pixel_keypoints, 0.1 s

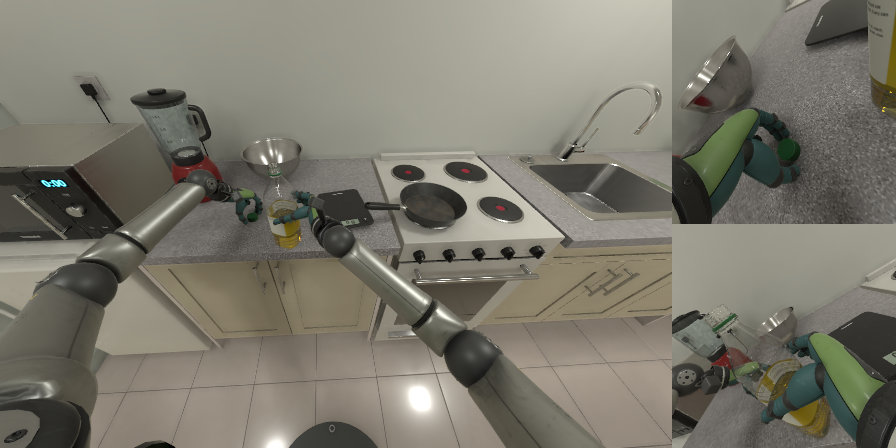R -142 -48 647, -90 -1 43, 31 -72 62, 96, tips 15 -12 123, 21 106 124, 4 106 125, -13 107 122, -28 104 102. L -305 -30 810, 1 73 68, -45 61 -65, 48, tips 15 -15 124, 24 -78 126, 6 -78 125, -10 -40 66, -22 -39 60. Camera 547, 0 -73 -68

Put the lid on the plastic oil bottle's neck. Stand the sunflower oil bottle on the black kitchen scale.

R485472502439494502457454502i500500500r500500500 L406445500408496496423477504t500501500i500500500m500500500r500500500l501500500
